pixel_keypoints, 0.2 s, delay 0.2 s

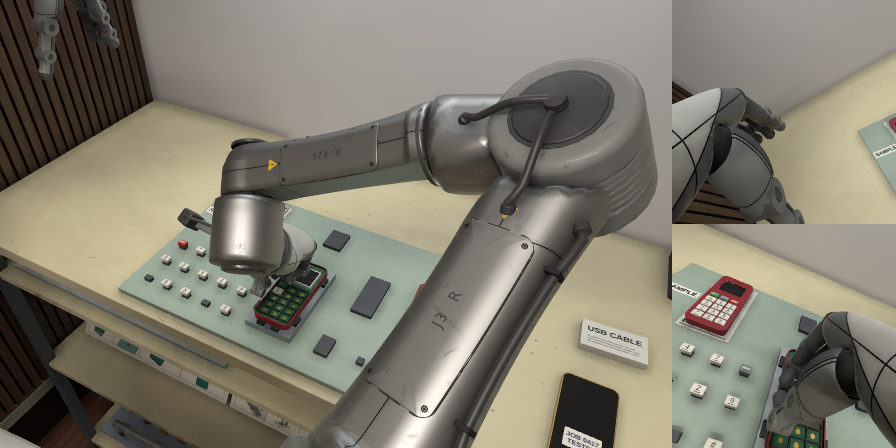R -97 85 792, -23 67 71, 54 -52 66, 0, tips 18 40 122, 19 62 124, 7 46 78, -11 43 71. L -357 -238 740, -2 76 65, -32 61 -73, 104, tips 9 10 133, 25 -112 135, 7 -113 135, -11 -113 131. Camera 628, 2 -76 -65

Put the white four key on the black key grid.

R415484530405564534415552532t500499500i500500500m500501502r500500499 L218122502214271501273221501
